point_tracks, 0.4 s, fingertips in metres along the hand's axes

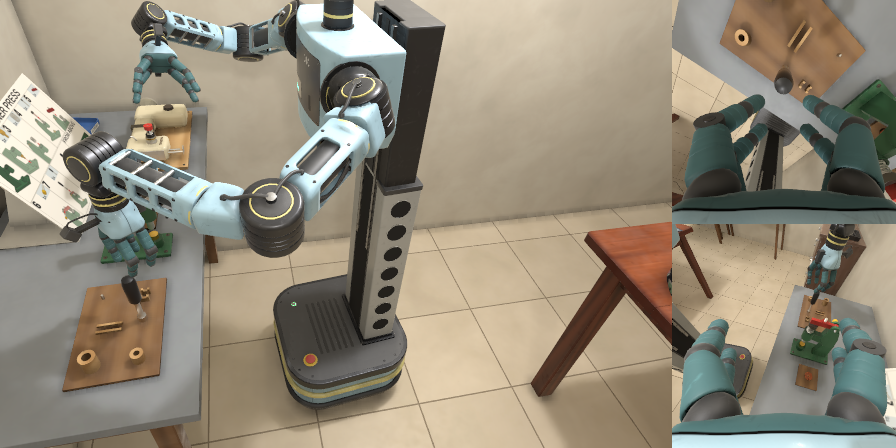R -396 -307 1037, 31 90 -31, -88 15 -45, 112, tips 19 -66 131, 19 66 131, -19 66 131, -19 -66 131. L -385 64 842, -3 76 65, -75 -44 49, 39, tips 18 27 131, 19 -28 131, -19 -27 131, -19 27 131. Base. Camera 1574, 4 -75 -66
0: (155.9, 51.4, 1.074)
1: (194.2, 91.2, 1.067)
2: (134.9, 91.9, 1.007)
3 thumb: (0.019, -0.066, 0.131)
4 index: (0.019, 0.066, 0.131)
5 middle: (-0.019, 0.066, 0.131)
6 ring: (-0.019, -0.066, 0.131)
10: (113.6, 207.5, 0.764)
11: (124.3, 249.6, 0.856)
12: (140.6, 264.5, 0.828)
13 thumb: (0.018, 0.027, 0.131)
14 index: (0.019, -0.028, 0.131)
15 middle: (-0.019, -0.027, 0.131)
16 ring: (-0.019, 0.027, 0.131)
base: (0.000, 0.000, 0.000)

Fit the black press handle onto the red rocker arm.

0: (155.8, 51.5, 1.074)
1: (194.2, 91.2, 1.067)
2: (134.9, 92.0, 1.007)
10: (116.1, 216.2, 0.766)
11: (123.7, 257.7, 0.857)
12: (144.7, 270.3, 0.835)
15 middle: (-0.019, -0.028, 0.131)
